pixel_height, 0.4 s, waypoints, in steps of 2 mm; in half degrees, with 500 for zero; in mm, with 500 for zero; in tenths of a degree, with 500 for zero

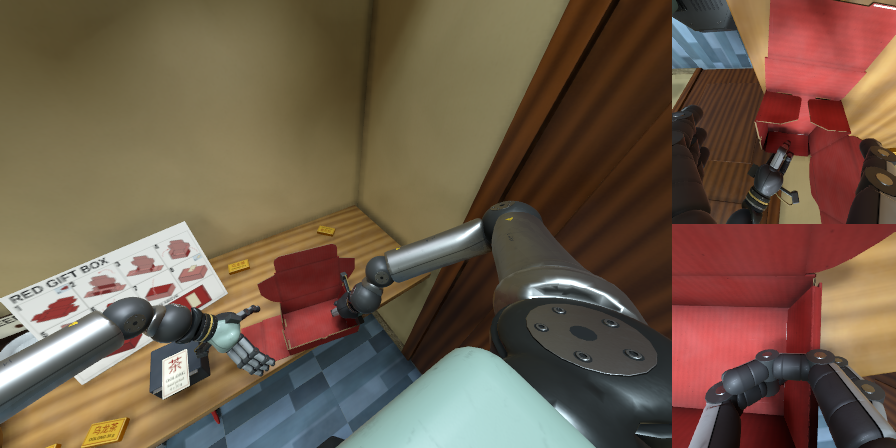R 26 729 399, -21 91 36, 90 4 43, 17, tips 0 2 134, 23 -26 95, 0 36 148, -23 35 147. L -207 659 281, 60 77 21, -37 3 93, 126, tips 0 87 138, 23 -84 140, 0 -84 140, -23 -85 140. Base. Camera 1548, 0 66 75, 100 0 0

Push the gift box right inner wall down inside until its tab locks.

R343308409500500500484t500508499i500507503m500496500r500500500 L271335460476520517496t500483507i500518507m500517507r500517507 B500500500
